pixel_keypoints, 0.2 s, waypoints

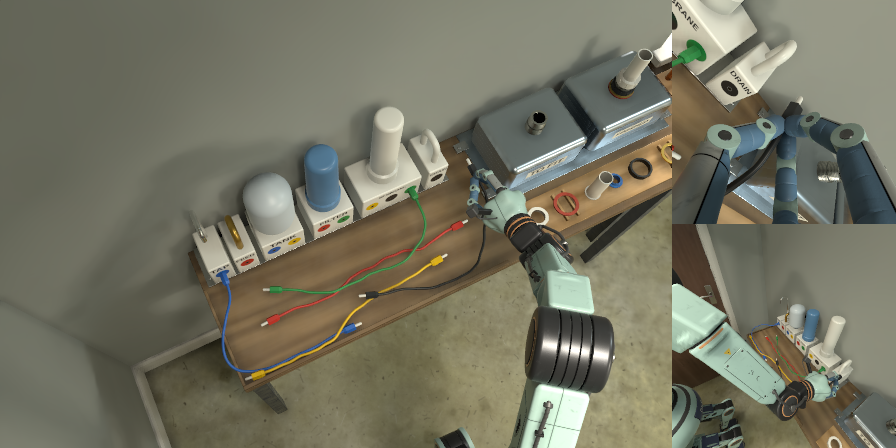R 303 -94 1351, -34 -63 70, 72 -65 -24, 2, tips 0 -7 146, 7 4 144, -9 8 147. Base. Camera 1414, -1 -36 -93

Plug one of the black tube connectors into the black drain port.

R657489535625445534630438536t500505497i498498499m507493495 B501500500
